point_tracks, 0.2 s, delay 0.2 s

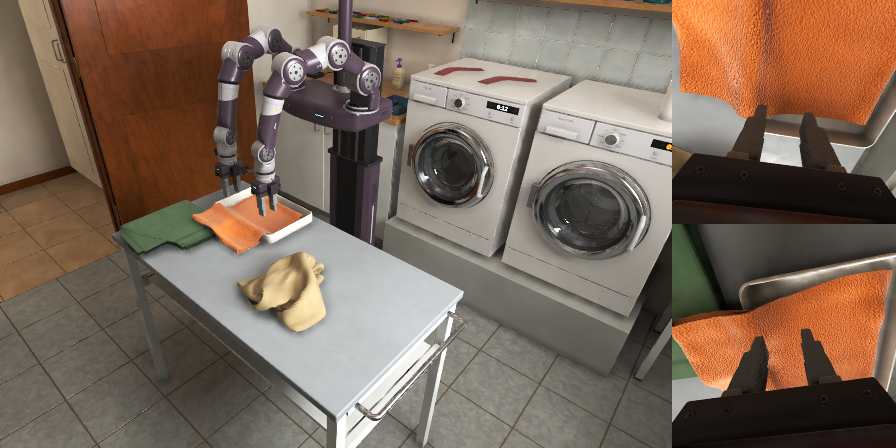R -397 -126 1729, -2 84 54, 66 -39 64, 40. L -243 -52 1615, -2 84 54, 66 -40 64, 40. Base. Camera 1727, 2 -84 -54
0: (227.4, 161.2, 1.665)
1: (224.4, 192.8, 1.710)
2: (237.1, 187.3, 1.749)
10: (264.4, 178.4, 1.551)
11: (273.0, 205.4, 1.635)
12: (260.2, 211.7, 1.596)
base: (0.000, 0.000, 0.000)

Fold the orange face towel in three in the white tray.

0: (228.1, 170.2, 1.685)
1: (225.1, 201.2, 1.730)
2: (237.6, 195.6, 1.769)
10: (264.6, 187.9, 1.571)
11: (273.1, 214.1, 1.655)
12: (260.5, 220.5, 1.616)
